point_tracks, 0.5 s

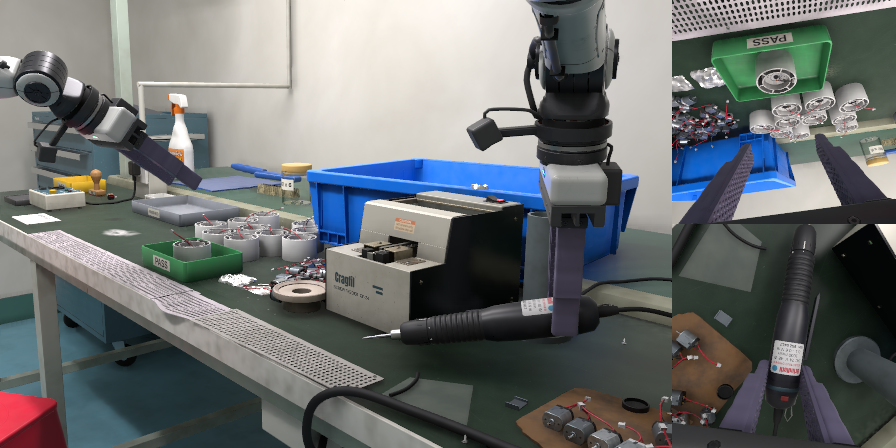R 236 92 699, 6 94 33, 19 -34 92, 37. L -258 -76 1104, 61 50 62, -65 -14 75, 75. Camera 292, 0 -98 -19
0: (567.4, 202.1, 0.660)
1: (564.4, 324.5, 0.673)
2: (558.0, 299.6, 0.726)
10: (119.9, 134.7, 1.030)
11: (165.2, 174.4, 1.140)
12: (192.8, 179.6, 1.068)

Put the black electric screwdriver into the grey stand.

0: (542.1, 84.4, 0.634)
1: (553.4, 208.5, 0.664)
2: (542.4, 190.0, 0.705)
10: (119.6, 134.6, 1.029)
11: (165.0, 174.3, 1.140)
12: (192.5, 179.5, 1.068)
